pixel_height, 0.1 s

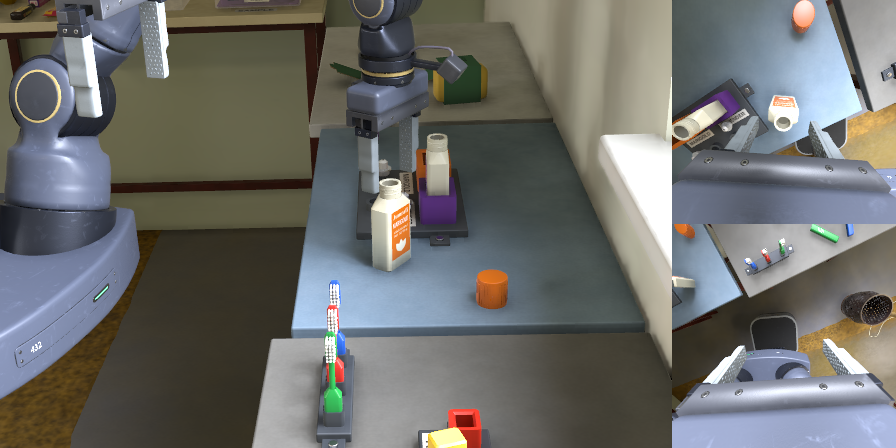R -208 284 946, 0 100 0, -36 0 -93, 110. L 46 496 1225, 0 100 0, -60 0 -80, 72. Camera 625, -2 42 91, 100 4 0

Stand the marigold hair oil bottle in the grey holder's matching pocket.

R124082341 L389191101
